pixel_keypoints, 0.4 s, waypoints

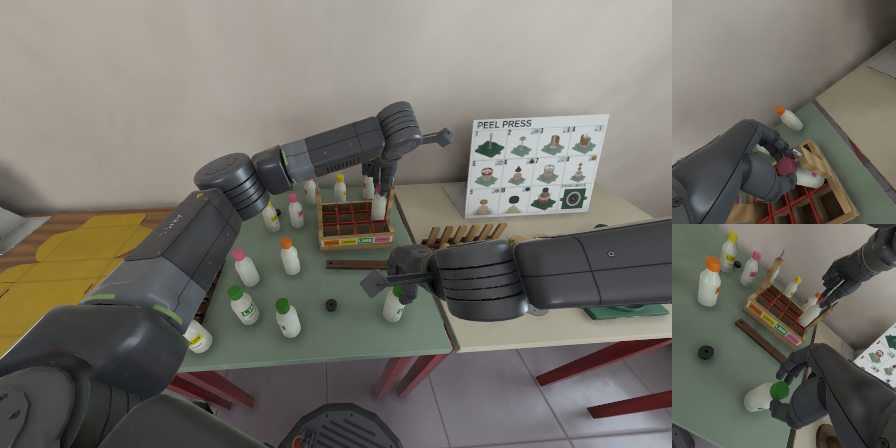R 126 125 439, 2 72 69, -8 -69 72, 28, tips 15 25 124, 24 68 125, 6 68 125, -10 40 66, -21 39 59. L 122 -99 605, 3 71 70, 7 70 -71, 17, tips 15 -29 124, 23 -62 125, 6 -61 126, -10 -43 56, -22 -42 51. Base. Camera 513, -2 -72 -69

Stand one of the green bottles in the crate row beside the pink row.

R576535503565607513560582494t500505500i500493500m500492500r500500500l501500500 L548405553543465555541458536t500494499i500503499m500503499r500500500l500500500 B500500500
